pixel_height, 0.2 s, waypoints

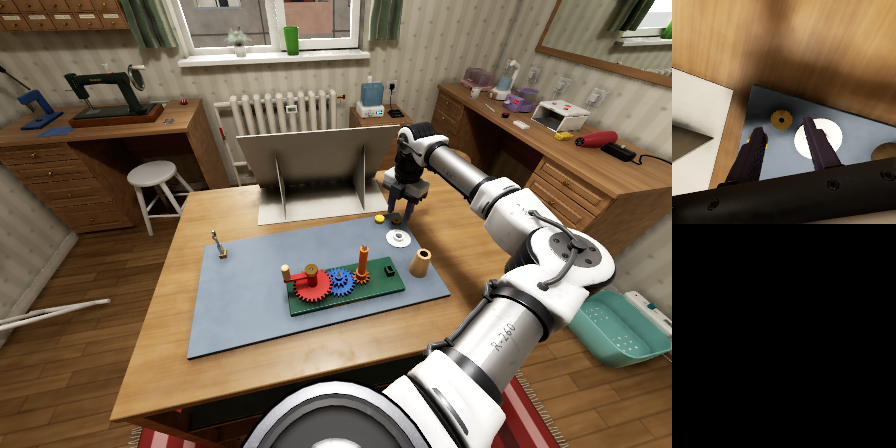R 181 483 545, 0 100 0, 70 0 -72, 43. Base. Head 0 44. Camera 542, 0 70 72, 100 0 0

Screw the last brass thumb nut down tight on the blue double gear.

R396215042 B500500500
